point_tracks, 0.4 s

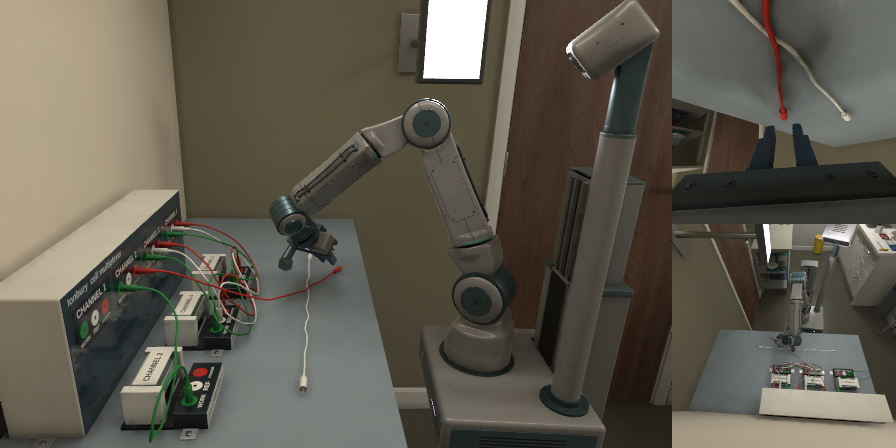R -22 89 1222, 38 48 79, -84 -18 51, 20. Base. Camera 530, 2 -95 -32
0: (306.7, 236.1, 1.127)
1: (333.1, 259.2, 1.212)
2: (320.1, 255.8, 1.233)
base: (0.000, 0.000, 0.000)

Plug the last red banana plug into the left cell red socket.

0: (311.6, 240.8, 1.148)
1: (337.2, 263.2, 1.233)
2: (324.3, 259.8, 1.253)
